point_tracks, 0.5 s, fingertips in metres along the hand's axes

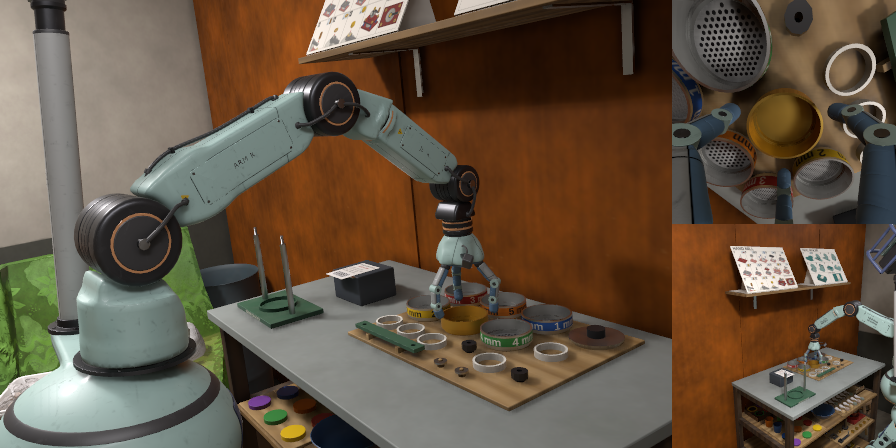R 262 164 1272, 12 97 19, -85 0 53, 107, tips 0 -61 146, 53 31 147, -53 31 147. Base. Camera 498, -12 -97 -19
0: (458.3, 246.5, 1.249)
1: (493.2, 305.4, 1.239)
2: (434.0, 300.9, 1.305)
3 thumb: (0.000, -0.061, 0.146)
4 index: (0.053, 0.031, 0.147)
5 middle: (-0.053, 0.031, 0.147)
base: (0.000, 0.000, 0.000)

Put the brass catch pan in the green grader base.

0: (457.8, 257.8, 1.253)
1: (492.9, 316.4, 1.243)
2: (434.0, 311.6, 1.310)
4 index: (0.053, 0.030, 0.146)
5 middle: (-0.053, 0.030, 0.146)
